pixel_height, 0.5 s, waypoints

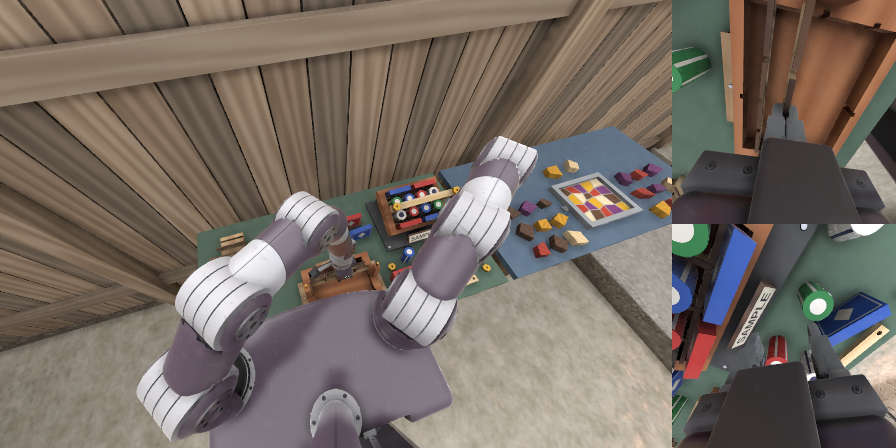R 397 804 449, 0 100 0, 88 0 -48, 57. L 13 824 294, -1 100 0, 31 0 -95, 5. Base. Camera 904, 0 85 52, 100 0 0

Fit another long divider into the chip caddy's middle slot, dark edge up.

R441232100 L340277079500500500495 B500500500
